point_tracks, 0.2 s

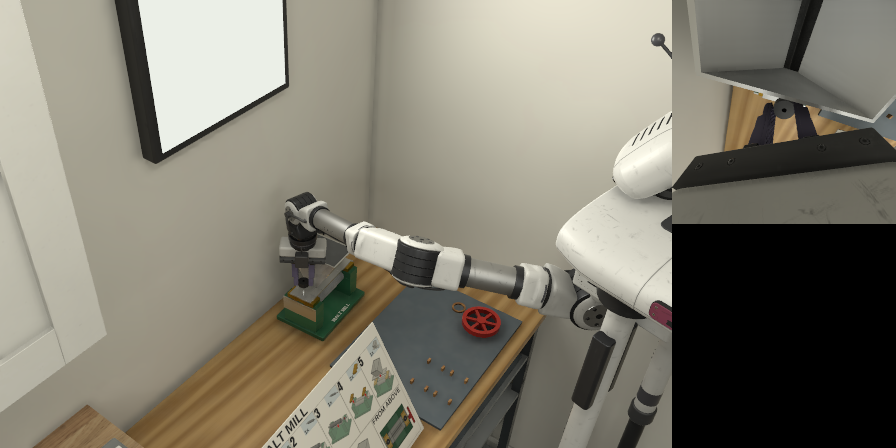R -81 140 1867, -1 79 61, 100 4 -4, 26. Base. Camera 1432, 1 -79 -62
0: (301.9, 242.0, 1.794)
1: (293.5, 278.5, 1.868)
2: (311.8, 279.3, 1.867)
base: (0.000, 0.000, 0.000)

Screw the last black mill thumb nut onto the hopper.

0: (301.7, 242.7, 1.795)
1: (298.4, 279.2, 1.869)
2: (306.3, 279.5, 1.869)
